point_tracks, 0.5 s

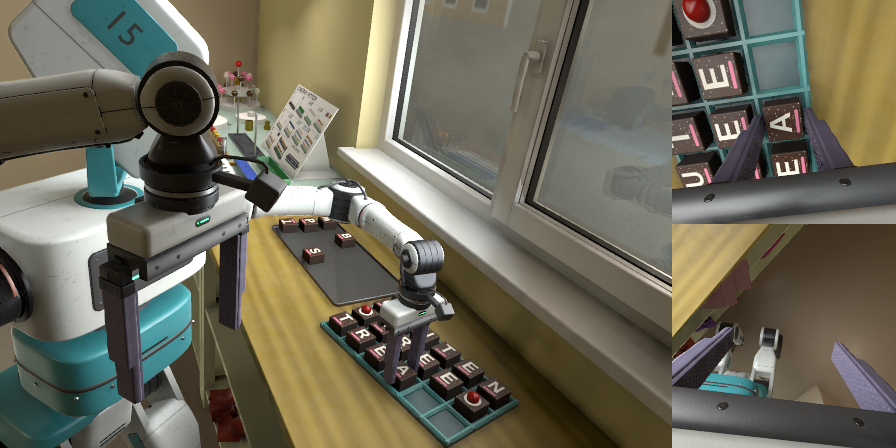R -154 127 538, -10 90 42, -49 32 -81, 128. L 131 293 1052, -10 91 41, -81 17 -57, 51. Base. Camera 726, 10 -90 -42
0: (182.2, 243.0, 0.488)
1: (231.3, 313.4, 0.598)
2: (125.7, 388.3, 0.478)
10: (409.6, 319.6, 1.002)
11: (386.9, 375.3, 1.031)
12: (413.0, 363.6, 1.072)
base: (0.000, 0.000, 0.000)

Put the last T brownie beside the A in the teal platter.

0: (182.0, 242.9, 0.488)
1: (231.1, 313.4, 0.598)
2: (125.5, 388.3, 0.478)
10: (411.2, 310.4, 0.994)
11: (388.4, 366.8, 1.023)
12: (414.5, 355.2, 1.064)
